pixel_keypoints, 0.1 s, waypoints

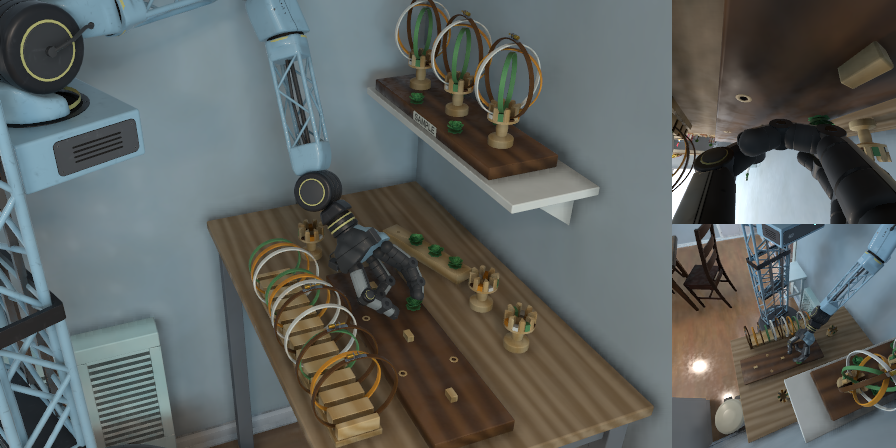R 123 158 1459, 57 82 -7, 66 -41 64, 52, tips 0 -23 176, 30 -25 119, 0 52 176, -30 31 178. Base. Camera 949, 0 -86 -51

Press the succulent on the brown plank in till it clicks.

R526552505546639503570614507t500500500i500500500m500503502r500500500 B500500500
